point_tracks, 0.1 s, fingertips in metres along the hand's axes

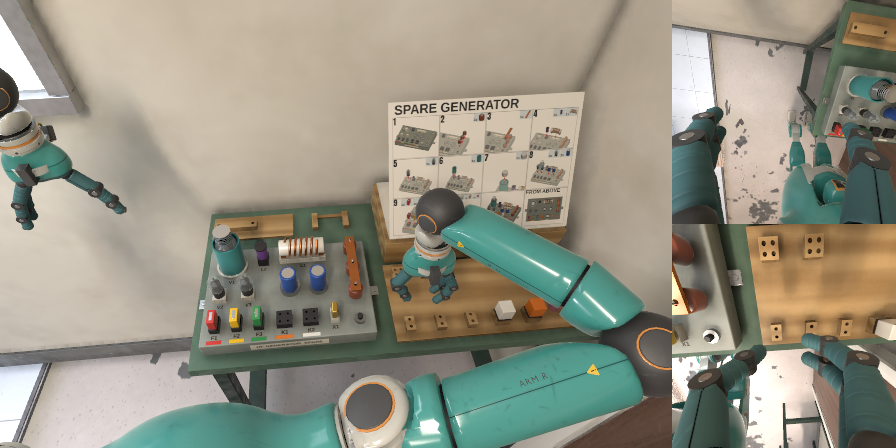R 167 136 787, 4 66 75, 100 -9 2, 38, tips 0 -28 145, 12 27 146, -12 27 146. L -457 -20 703, 1 66 75, 99 -13 10, 126, tips 0 75 145, 12 -74 147, -12 -74 147. Base. Camera 1621, -1 -66 -75
0: (428.7, 256.0, 0.697)
1: (405.7, 294.3, 0.786)
2: (435.3, 291.6, 0.787)
3 thumb: (0.000, -0.028, 0.145)
4 index: (0.012, 0.027, 0.146)
5 middle: (-0.012, 0.027, 0.146)
10: (33.0, 157.5, 0.613)
11: (116.1, 206.0, 0.711)
12: (27.7, 216.9, 0.696)
13 thumb: (0.000, 0.075, 0.145)
14 index: (0.012, -0.074, 0.147)
15 middle: (-0.012, -0.074, 0.147)
base: (0.000, 0.000, 0.000)

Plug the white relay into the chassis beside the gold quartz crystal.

0: (463.7, 256.8, 0.702)
1: (436.4, 294.8, 0.791)
2: (465.8, 292.1, 0.793)
10: (33.2, 157.3, 0.613)
11: (116.2, 205.9, 0.711)
12: (27.7, 216.7, 0.696)
